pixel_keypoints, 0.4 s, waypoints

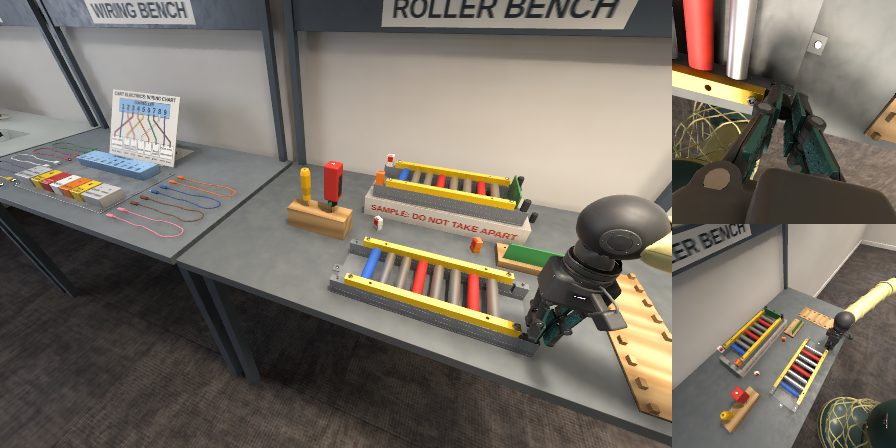R 378 189 502, 0 80 60, 92 23 -31, 13. Base. Camera 541, 0 -80 -61

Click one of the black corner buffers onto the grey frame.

R735589506696651500709656509
